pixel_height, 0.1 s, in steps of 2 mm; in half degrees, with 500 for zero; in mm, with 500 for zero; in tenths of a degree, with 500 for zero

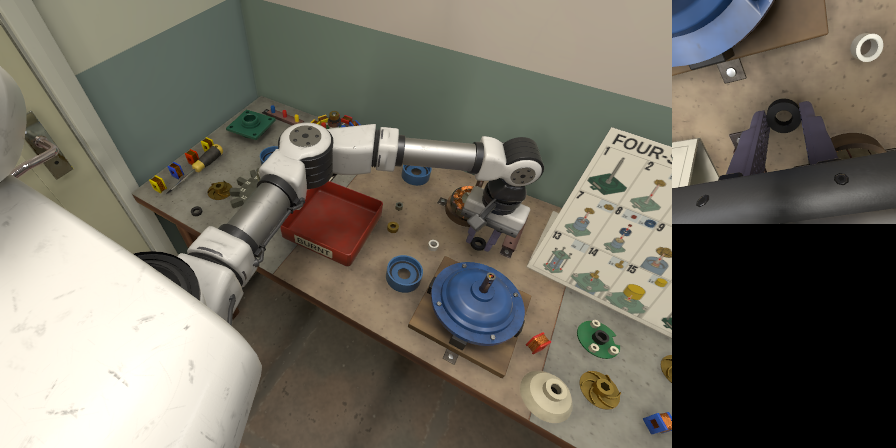R 307 656 488, -1 100 0, -84 -1 54, 30. Base. Camera 1499, 0 77 63, 100 1 0

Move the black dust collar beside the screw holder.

R476246410500500500471 B500500500
